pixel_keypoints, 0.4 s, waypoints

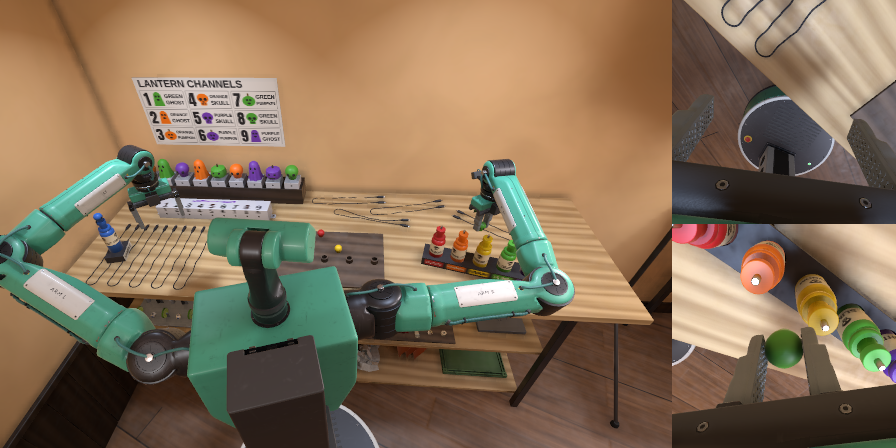R 483 5 1192, 1 76 64, 90 -29 33, 28. L -547 -20 1128, 3 76 65, 87 -34 36, 110. Base. Camera 1010, -2 -76 -65

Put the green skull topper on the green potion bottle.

R688462488674506495678504484 L312442500 B500500500
